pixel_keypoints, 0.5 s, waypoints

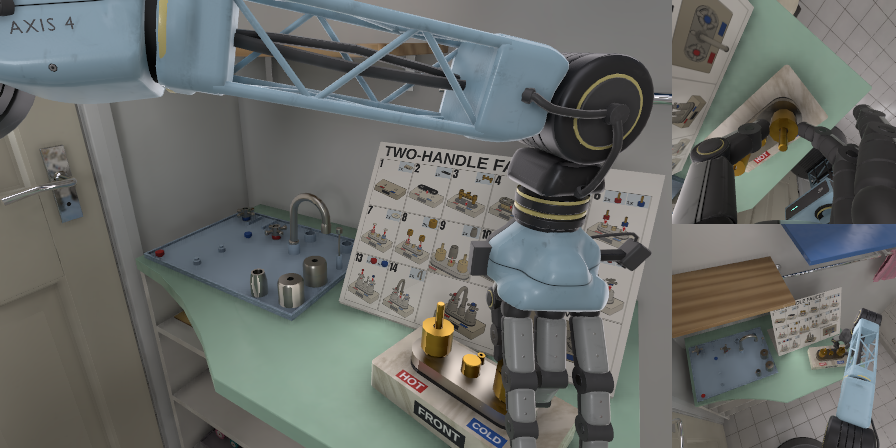R 196 157 447, 2 92 40, -2 40 -92, 33, tips 0 -30 176, 30 99 175, 0 27 177, -30 102 174. Camera 1250, -1 -92 -40

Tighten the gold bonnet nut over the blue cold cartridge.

R696569502686700472668724531t500507498i500500500m500489497r500506495
